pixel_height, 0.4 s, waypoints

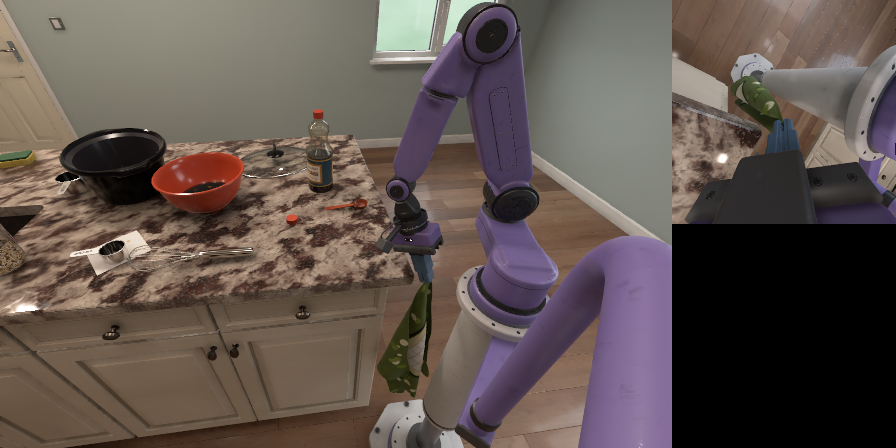R 201 507 452, 34 90 -26, 71 -43 -56, 2. Camera 524, 0 62 78, 100 0 0

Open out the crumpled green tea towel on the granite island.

R425274018500500500503
